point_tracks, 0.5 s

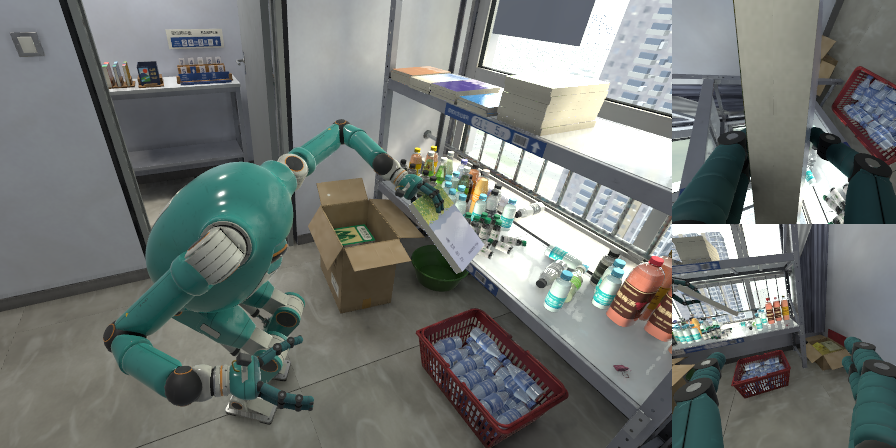R -75 313 784, 97 -4 23, 21 60 -77, 126, tips 0 -75 146, 12 74 147, -12 74 147. L 326 -49 1166, 71 65 -27, -31 63 71, 19, tips 0 35 145, 12 -2 145, -12 -1 145. Base. Camera 1459, 2 -84 -54
0: (242.2, 376.8, 0.756)
1: (295.5, 340.0, 0.840)
2: (304.9, 402.4, 0.728)
3: (0.000, -0.075, 0.146)
4: (0.012, 0.074, 0.147)
5: (-0.012, 0.074, 0.147)
10: (408.3, 184.4, 1.198)
11: (434.0, 211.8, 1.180)
12: (440.3, 203.7, 1.152)
13: (0.000, 0.035, 0.145)
14: (0.012, -0.002, 0.145)
15: (-0.012, -0.001, 0.145)
base: (0.000, 0.000, 0.000)

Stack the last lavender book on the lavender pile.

0: (242.0, 376.8, 0.756)
1: (295.4, 340.0, 0.840)
2: (304.7, 402.5, 0.728)
10: (409.4, 154.9, 1.141)
11: (444.5, 172.5, 1.127)
12: (447.6, 165.9, 1.113)
13: (0.000, 0.007, 0.137)
14: (0.012, 0.017, 0.133)
15: (-0.012, 0.020, 0.131)
